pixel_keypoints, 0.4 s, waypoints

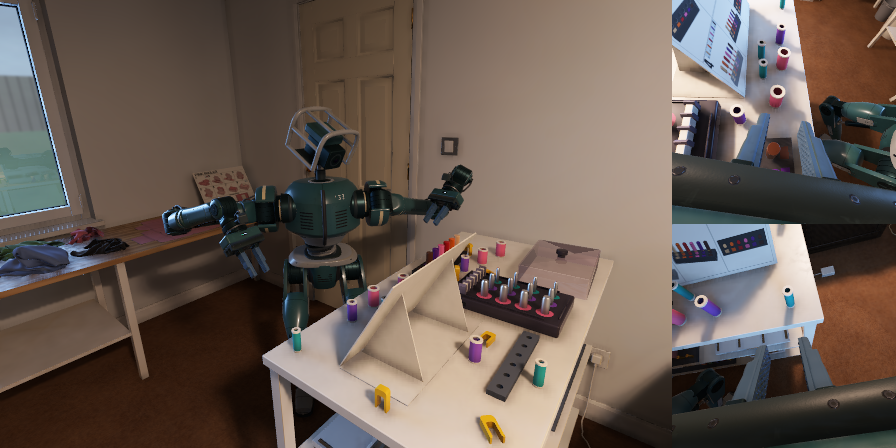R -214 129 1024, 52 84 -16, -64 25 -73, 33. L 334 -13 1287, -58 79 -22, -59 -21 78, 33. Base. Camera 603, -3 -95 -30

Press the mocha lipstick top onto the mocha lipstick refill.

done
